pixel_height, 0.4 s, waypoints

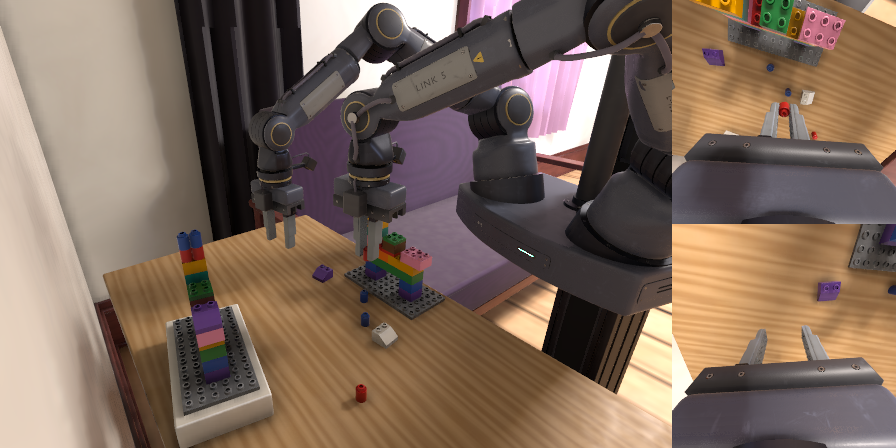R -122 370 737, 0 100 0, 74 0 -67, 50. L 48 315 577, -1 100 0, 75 0 -67, 14. Base. Camera 455, -1 42 91, 100 1 0

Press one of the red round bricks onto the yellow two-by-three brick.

R280237084500500500500 L375203185500516499486 B500500500
